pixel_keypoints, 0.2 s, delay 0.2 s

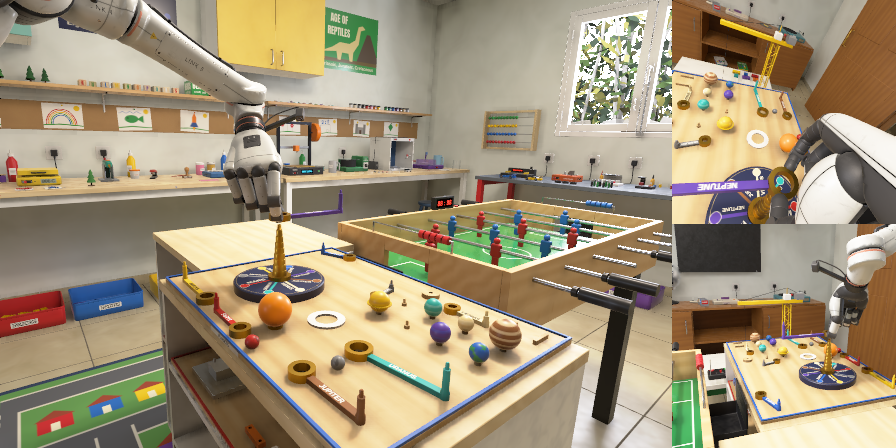R -118 -6 827, 18 96 24, 12 22 -97, 20, tips 25 39 154, 25 96 156, 9 64 89, -15 60 80, -31 59 73. Base. Camera 1101, 2 -98 -21

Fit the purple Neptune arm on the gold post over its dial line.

R429412502442497493442500510t501519493i503481492m500499500r500500499l501500501 B500500500
